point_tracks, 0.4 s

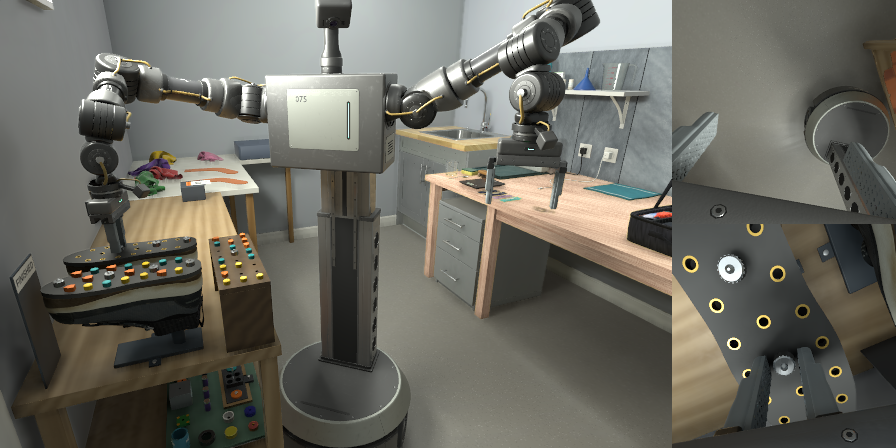R -512 49 955, 2 94 34, 13 34 -93, 25. L 375 -49 825, 1 94 34, -95 -10 31, 110. Base. Camera 569, -1 -94 -34
0: (106.7, 194.7, 0.914)
1: (120.8, 240.2, 0.976)
2: (113.7, 247.6, 0.935)
10: (528.6, 139.2, 0.784)
11: (485.7, 196.2, 0.845)
12: (555.2, 201.5, 0.805)
base: (0.000, 0.000, 0.000)

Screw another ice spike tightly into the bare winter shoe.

0: (107.0, 194.4, 0.914)
1: (111.7, 241.8, 0.966)
2: (123.1, 245.4, 0.944)
10: (528.9, 139.3, 0.784)
11: (486.0, 196.3, 0.845)
12: (555.5, 201.6, 0.805)
